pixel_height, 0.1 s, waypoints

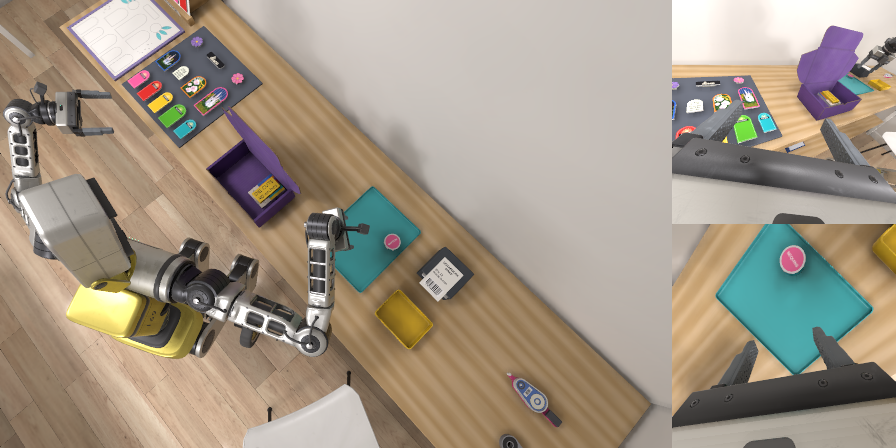R 30 994 235, 31 94 15, 19 9 -98, 77. L -682 915 583, 93 31 20, 21 0 -98, 110. Base. Camera 1130, 0 97 25, 100 0 0

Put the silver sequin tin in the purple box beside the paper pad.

R376234121496512495500 L107112215500500501500 B500500500
